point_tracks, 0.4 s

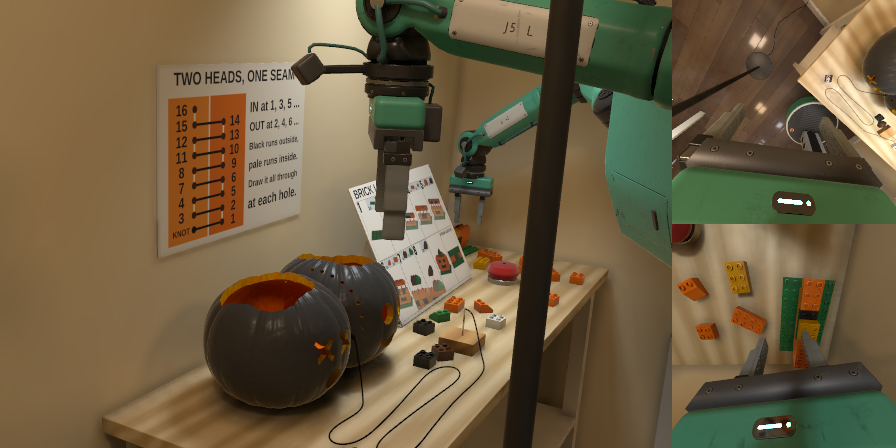R 358 -12 2171, -5 97 24, -94 -13 32, 49. L 55 -11 824, -5 97 24, -1 -24 97, 110. Base. Camera 1345, 5 -97 -24
0: (471.2, 175.1, 2.142)
1: (479.9, 220.3, 2.160)
2: (454.5, 217.1, 2.182)
10: (395.5, 94.5, 0.795)
11: (383.8, 199.1, 0.887)
12: (393.0, 227.5, 0.760)
base: (0.000, 0.000, 0.000)

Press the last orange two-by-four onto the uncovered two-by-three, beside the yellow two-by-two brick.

0: (494.2, 183.1, 2.114)
1: (502.6, 227.3, 2.148)
2: (477.6, 226.9, 2.139)
10: (395.7, 94.6, 0.795)
11: (383.9, 199.1, 0.886)
12: (393.2, 227.8, 0.760)
